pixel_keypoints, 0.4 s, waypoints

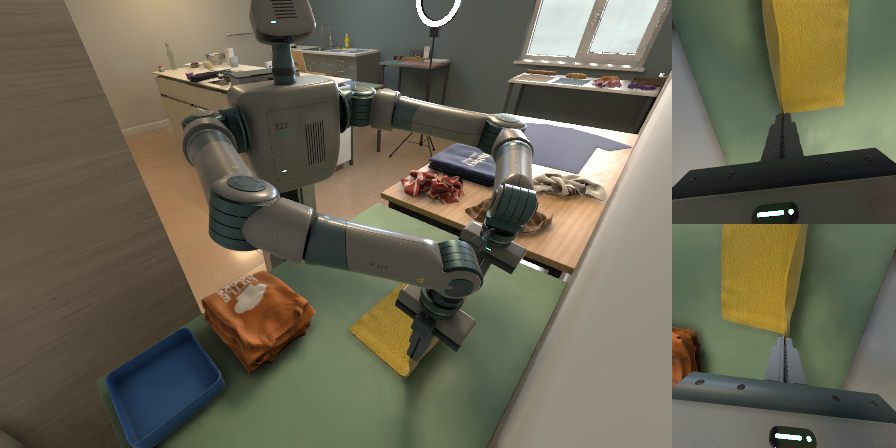R 165 266 641, -6 76 65, 71 49 -50, 3. L 338 158 782, -6 76 64, -72 -48 51, 3. Base. Camera 699, -4 -82 -57

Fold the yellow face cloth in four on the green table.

R597654506579698501585706506 L653553504632599499637605504 B500500500
